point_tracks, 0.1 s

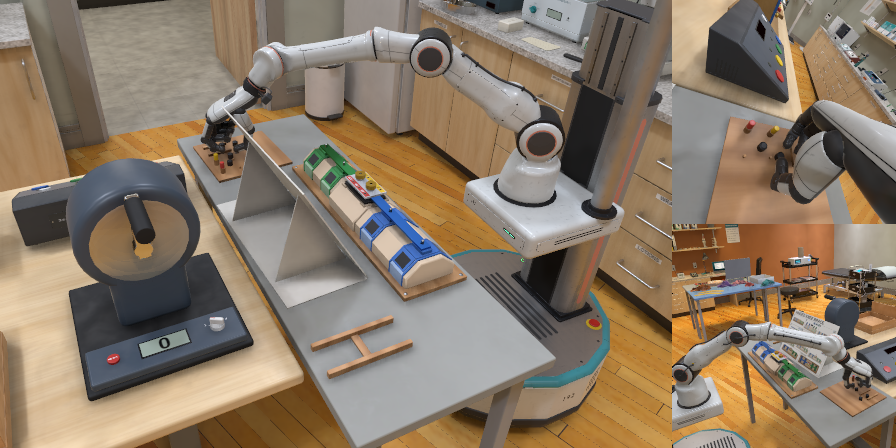R -302 -203 1638, -1 81 59, -100 3 -6, 8, tips 24 46 155, 25 88 157, 9 62 106, -14 57 94, -30 55 85. Base. Camera 825, 2 -81 -59
0: (224.9, 113.1, 1.568)
1: (234.0, 151.8, 1.639)
2: (224.1, 152.0, 1.637)
3: (0.024, 0.046, 0.155)
4: (0.025, 0.088, 0.157)
5: (0.009, 0.062, 0.106)
6: (-0.014, 0.057, 0.094)
7: (-0.030, 0.055, 0.085)
base: (0.000, 0.000, 0.000)

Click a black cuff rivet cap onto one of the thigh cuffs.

0: (225.3, 115.2, 1.572)
1: (234.4, 153.8, 1.643)
2: (224.3, 154.0, 1.641)
3: (0.025, 0.045, 0.154)
4: (0.026, 0.088, 0.157)
